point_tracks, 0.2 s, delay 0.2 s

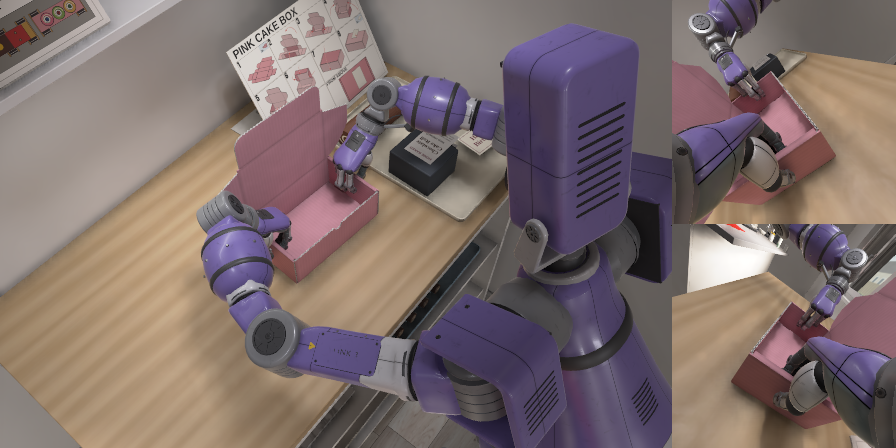R 41 -90 1466, 0 62 79, -70 56 -44, 6, tips 16 36 124, 23 56 124, 6 56 123, -11 44 55. L -129 56 1368, -2 62 78, -70 55 -46, 6, tips 15 -32 125, 22 -53 124, 6 -53 123, -10 -43 54. Base. Camera 1178, -2 -60 -80
0: (354.6, 146.3, 1.371)
1: (357.0, 180.7, 1.471)
2: (349.3, 186.7, 1.460)
3: (0.016, 0.036, 0.124)
4: (0.023, 0.056, 0.124)
5: (0.006, 0.056, 0.123)
6: (-0.011, 0.044, 0.055)
10: (271.2, 213.4, 1.274)
11: (269.9, 252.7, 1.362)
12: (278.9, 245.9, 1.373)
13: (0.015, -0.032, 0.125)
14: (0.022, -0.053, 0.124)
15: (0.006, -0.053, 0.123)
16: (-0.010, -0.043, 0.054)
base: (0.000, 0.000, 0.000)

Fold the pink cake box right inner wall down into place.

0: (354.2, 146.9, 1.374)
1: (357.7, 180.5, 1.475)
2: (348.1, 188.0, 1.461)
3: (0.016, 0.034, 0.123)
4: (0.023, 0.059, 0.124)
5: (0.006, 0.060, 0.124)
6: (-0.011, 0.044, 0.056)
10: (270.6, 214.4, 1.277)
11: (268.8, 254.6, 1.363)
12: (279.8, 246.2, 1.377)
13: (0.015, -0.031, 0.124)
14: (0.023, -0.057, 0.124)
15: (0.005, -0.056, 0.124)
16: (-0.010, -0.043, 0.056)
